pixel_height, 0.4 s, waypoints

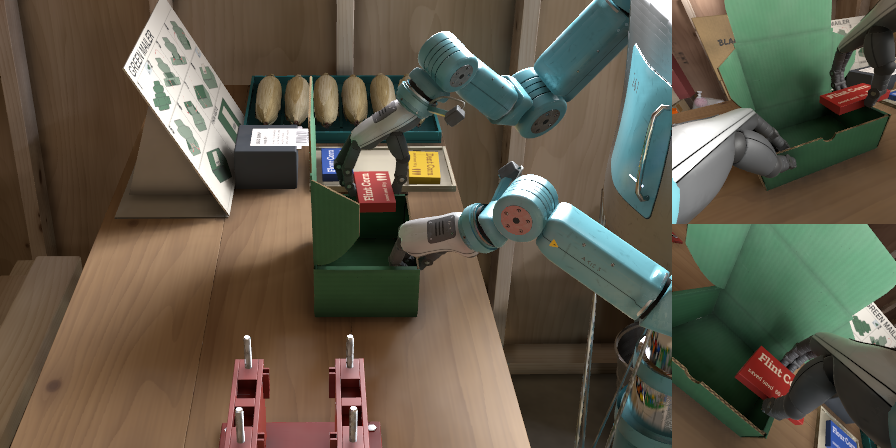R 62 666 1326, 0 100 0, -100 0 -5, 51, tips 15 15 124, 21 81 125, 4 81 125. L 117 709 1171, -9 84 54, 100 7 5, 0, tips 14 -42 124, 19 -54 125, 2 -54 125. Base. Camera 772, 0 48 88, 100 0 0

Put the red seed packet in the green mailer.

R369227080499499500485t501513499i500492499m500496499 L415262063500500500501t504476489i501515493m502511494 B500500500
